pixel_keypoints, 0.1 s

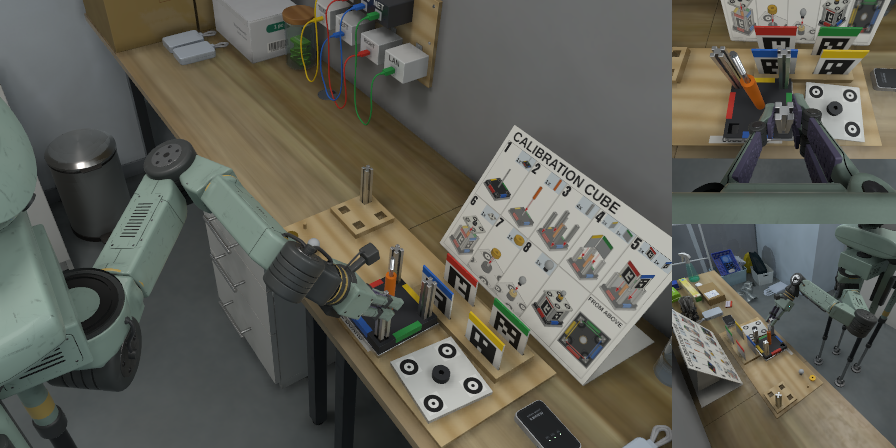R 84 136 1099, 59 27 76, 54 57 -62, 19. Base. Camera 985, 1 -73 -68

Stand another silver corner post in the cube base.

R507597502542609499551625505
